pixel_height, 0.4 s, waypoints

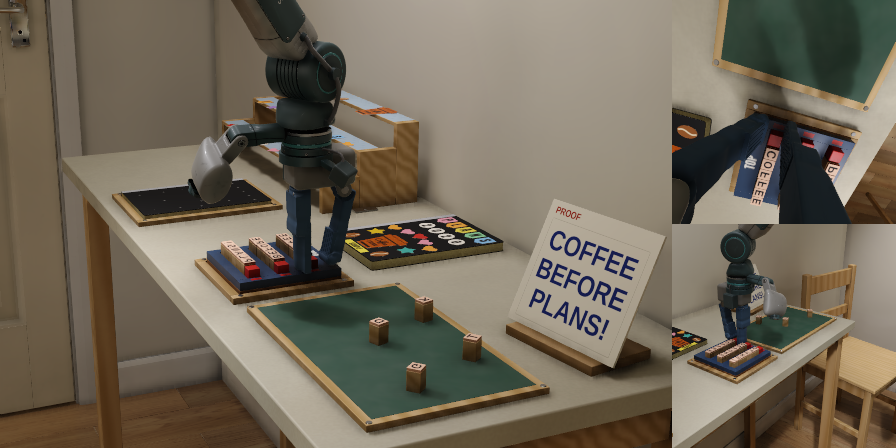R -36 475 1360, 0 100 0, -91 0 -41, 21. Camera 502, 0 30 95, 100 0 0

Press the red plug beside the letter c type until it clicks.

R305256033500500500509
